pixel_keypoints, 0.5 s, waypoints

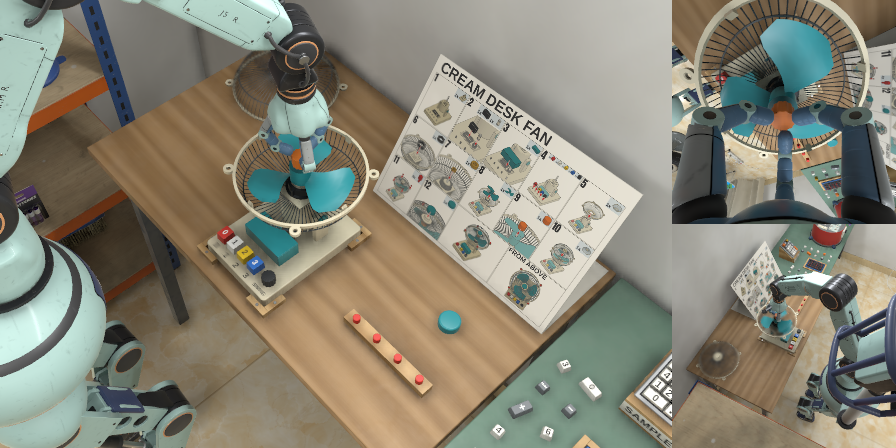R -58 -114 1255, 1 58 82, 97 20 -15, 23, tips 0 -21 132, 16 9 132, -16 11 132. Base. Camera 1168, 0 -58 -81

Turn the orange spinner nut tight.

R460323500462389504465409496t500506497i491495494m509494494 B500500500
